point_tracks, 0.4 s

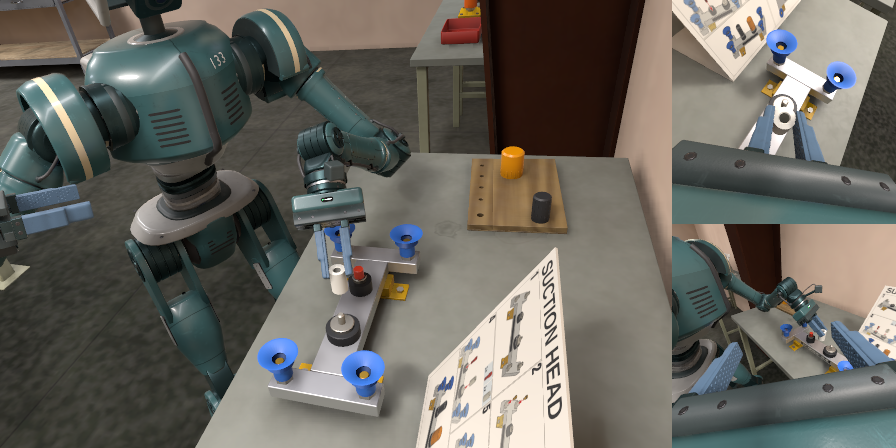R -340 -29 671, 83 -26 49, 55 23 -80, 110. L 2 70 793, 13 97 -22, -99 14 4, 24. Base. Camera 1500, -13 -81 -57
0: (-35.6, 224.7, 0.612)
1: (67.1, 191.8, 0.723)
2: (81.2, 211.6, 0.619)
10: (326.4, 194.2, 0.820)
11: (322.0, 270.5, 0.794)
12: (350.1, 266.7, 0.792)
base: (0.000, 0.000, 0.000)

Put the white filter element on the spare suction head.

10: (325.6, 209.3, 0.790)
11: (323.0, 288.9, 0.764)
12: (348.2, 285.4, 0.762)
